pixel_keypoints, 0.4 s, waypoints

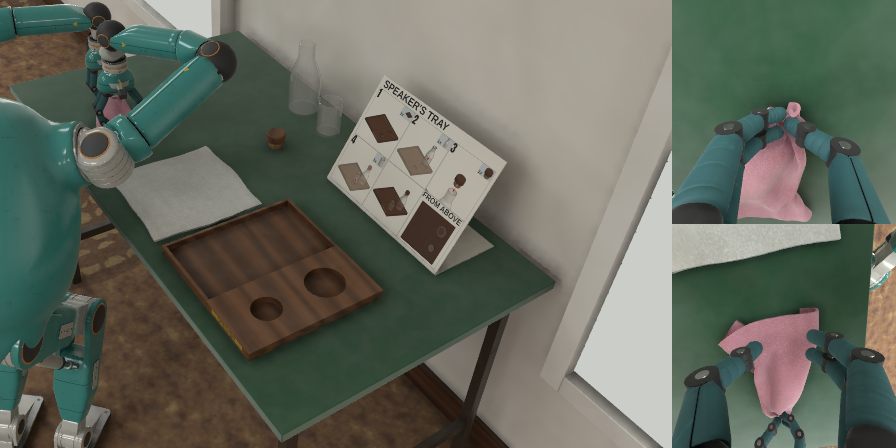R -551 -267 1991, -9 76 64, -89 23 -40, 48, tips 0 -33 145, 12 33 147, -12 32 147. L -642 -363 2179, -9 76 65, 80 -34 50, 0, tips 0 9 143, 12 -5 145, -12 -7 144. Base. Camera 1208, 9 -76 -64

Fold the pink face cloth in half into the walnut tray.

R289291513305347513283355513t500500500i500500500m500500500 L267250501274306501268309501t500482490i500515492m500514494 B500500500
